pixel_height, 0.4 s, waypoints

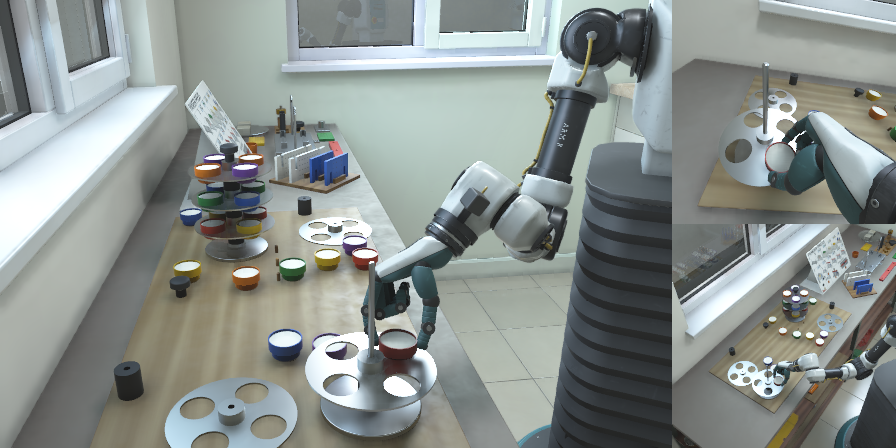R 74 415 657, -7 88 -47, -99 0 14, 29, tips 15 15 124, 15 75 125, 7 44 63, -10 42 56, -22 41 51. Base. Camera 504, 0 36 93, 100 1 0

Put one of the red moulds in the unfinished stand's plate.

R396335092500500500508t500494500i500506500m500500500r500499500l500499500 B500500500
